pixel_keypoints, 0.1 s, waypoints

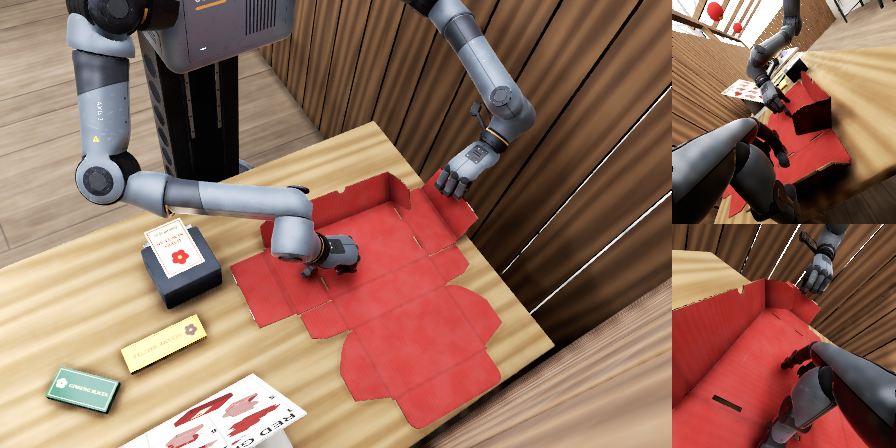R -3 88 1181, -9 51 85, 93 -26 25, 72, tips 16 -17 118, 28 99 125, 6 44 75, -13 40 67. L 256 -70 1245, -19 69 69, 73 -37 57, 16, tips 18 -16 108, 24 -52 109, 6 -44 75, -13 -40 67. Base. Camera 1055, 14 -52 -84

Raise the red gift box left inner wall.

R499527518476574516509560515t501500500i499490502m500500500r500500500 L630394501615451499607458503t500494500i500502498m500500498r500500498 B500500500
